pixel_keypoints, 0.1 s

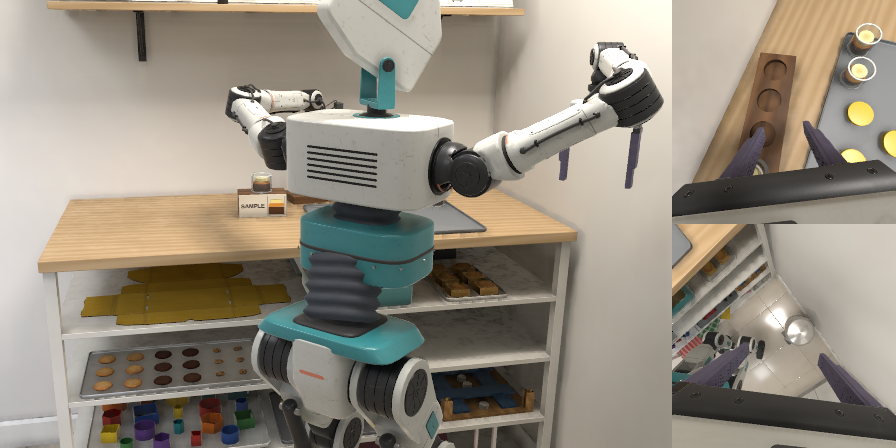R 566 -100 1588, -1 96 27, 84 16 -53, 128. L 2 -163 2305, 31 81 51, 65 21 -73, 71. Base. Camera 560, 1 -96 -27

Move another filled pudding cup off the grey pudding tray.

R762349500 L504375495526427498506420496 B500500500
